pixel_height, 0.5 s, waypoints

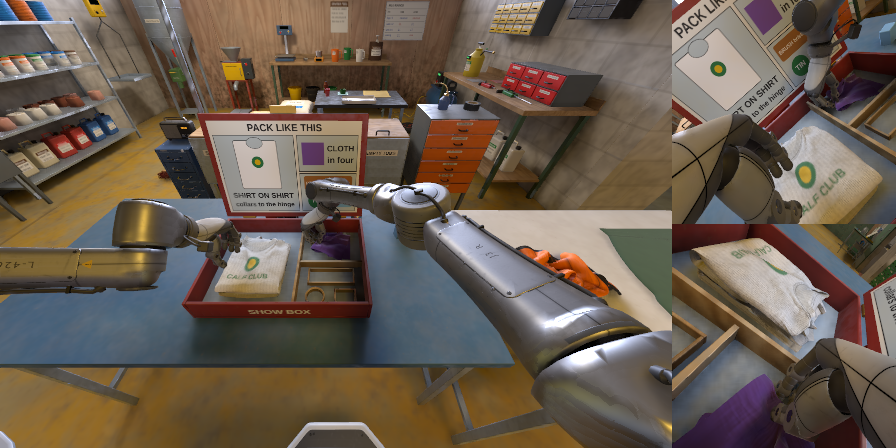R -70 621 587, 17 98 0, -98 17 0, 0, tips 18 45 133, 25 59 135, 4 56 135, -11 52 131. L -280 456 379, 0 100 0, -17 0 -98, 35, tips 14 -25 134, 24 -76 135, 6 -77 136, -12 -77 131. Base. Head 0 42. Camera 649, 0 67 74, 100 0 0

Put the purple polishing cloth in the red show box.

R316239032500499504528t497482501i500516500m503515500r500516499 L228254194t500500500i500499500m500500500 B500500500
